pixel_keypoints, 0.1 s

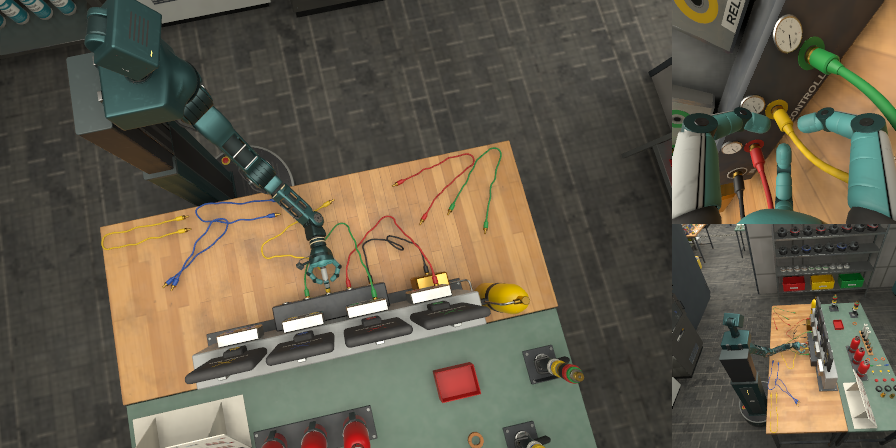R -32 227 1410, 20 92 34, -11 -32 94, 35, tips 0 -26 136, 22 13 136, -22 13 136. Base. Camera 1482, 0 -14 -99

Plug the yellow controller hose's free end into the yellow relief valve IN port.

R482536491t500500501i501500500m500500500 B500500500
